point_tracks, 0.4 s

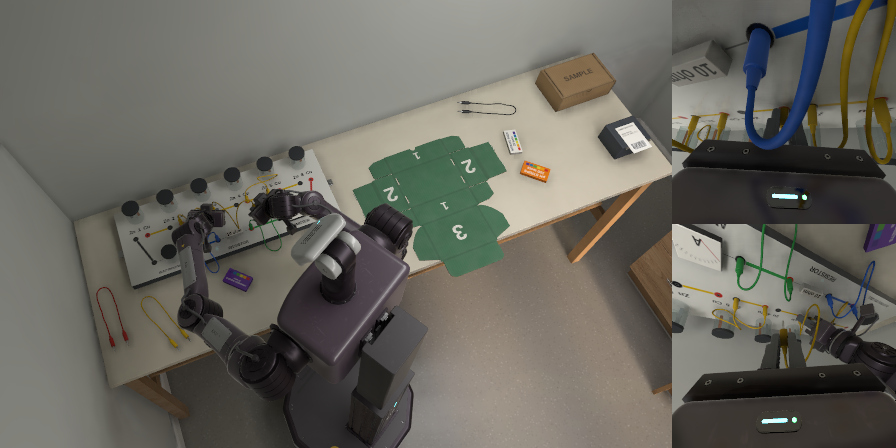R -249 -50 1789, -50 0 87, -61 71 -35, 11. L -411 -41 1934, 2 -24 97, -100 -1 1, 11. Base. Camera 2612, 0 -45 -89
0: (270.5, 205.8, 1.685)
1: (258.2, 203.3, 1.794)
2: (251.6, 210.2, 1.783)
10: (204.2, 219.0, 1.818)
11: (208.0, 210.7, 1.934)
12: (217.2, 210.8, 1.934)
base: (0.000, 0.000, 0.000)

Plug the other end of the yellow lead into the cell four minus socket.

0: (270.9, 206.0, 1.684)
1: (257.4, 204.6, 1.791)
2: (253.1, 209.1, 1.784)
10: (204.1, 218.3, 1.814)
11: (209.5, 210.5, 1.931)
12: (215.5, 210.5, 1.931)
